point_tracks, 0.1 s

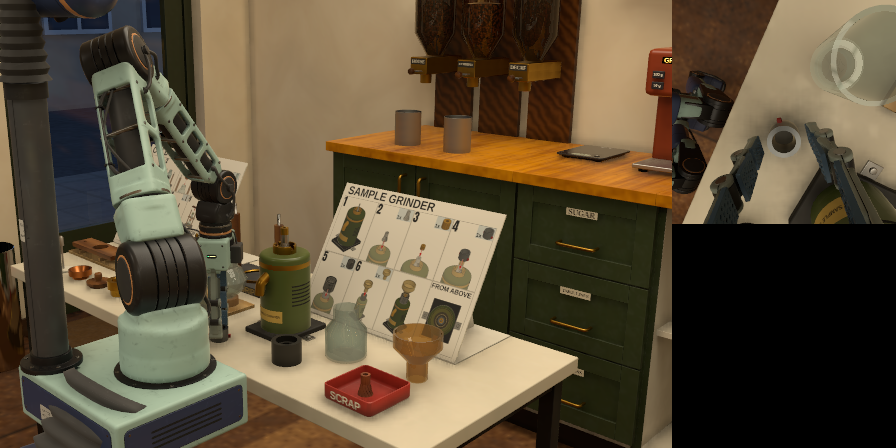R -236 196 1651, -1 97 26, 4 -26 96, 54. Base. Camera 656, 0 -97 -26
0: (215.8, 263.9, 1.619)
1: (214.3, 327.7, 1.615)
2: (220.8, 314.0, 1.686)
base: (0.000, 0.000, 0.000)

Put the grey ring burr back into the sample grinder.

0: (215.8, 263.8, 1.619)
1: (215.4, 325.4, 1.627)
2: (219.9, 316.0, 1.675)
